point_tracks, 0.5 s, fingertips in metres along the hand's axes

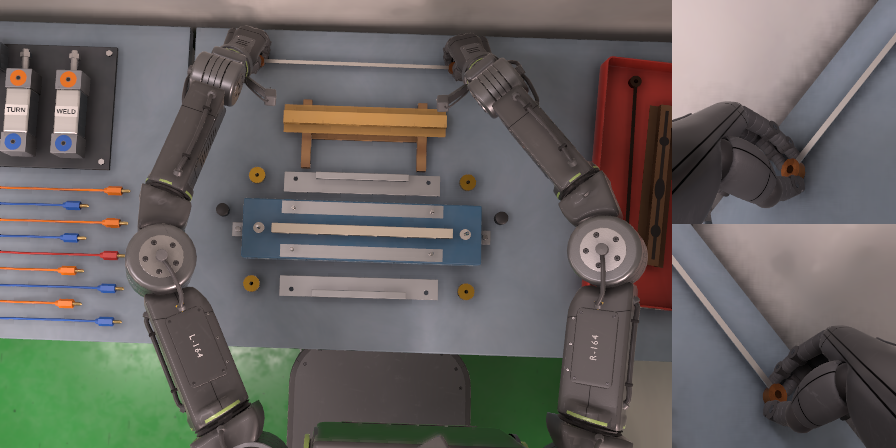R 207 -274 1264, 0 11 99, -23 -97 11, 12, tips 12 26 105, 20 50 106, 5 51 105, -8 34 49, -18 34 43. L -136 -287 1267, 1 11 99, -29 95 -10, 12, tips 12 -27 105, 21 -51 106, 6 -52 105, -8 -34 50, -18 -33 45. Base. Camera 1240, 0 -11 -99
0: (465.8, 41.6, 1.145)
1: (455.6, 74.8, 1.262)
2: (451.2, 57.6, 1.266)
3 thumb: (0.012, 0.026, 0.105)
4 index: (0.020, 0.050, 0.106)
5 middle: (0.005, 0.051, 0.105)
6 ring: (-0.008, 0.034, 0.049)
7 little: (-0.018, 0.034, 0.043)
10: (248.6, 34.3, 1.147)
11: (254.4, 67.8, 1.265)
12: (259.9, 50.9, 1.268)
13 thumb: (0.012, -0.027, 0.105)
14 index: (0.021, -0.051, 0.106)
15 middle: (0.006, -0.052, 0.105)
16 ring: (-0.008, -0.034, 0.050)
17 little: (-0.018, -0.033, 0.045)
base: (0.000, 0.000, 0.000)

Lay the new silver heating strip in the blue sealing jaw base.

0: (470.3, 51.4, 1.108)
1: (458.6, 81.4, 1.226)
2: (455.7, 70.2, 1.228)
3 thumb: (0.015, 0.038, 0.101)
4 index: (0.019, 0.044, 0.104)
5 middle: (0.005, 0.046, 0.104)
6 ring: (-0.009, 0.035, 0.048)
10: (245.8, 43.7, 1.110)
11: (253.0, 74.1, 1.229)
12: (256.6, 63.2, 1.231)
13 thumb: (0.014, -0.040, 0.101)
14 index: (0.018, -0.044, 0.104)
15 middle: (0.005, -0.047, 0.103)
16 ring: (-0.009, -0.035, 0.047)
17 little: (-0.018, -0.035, 0.042)
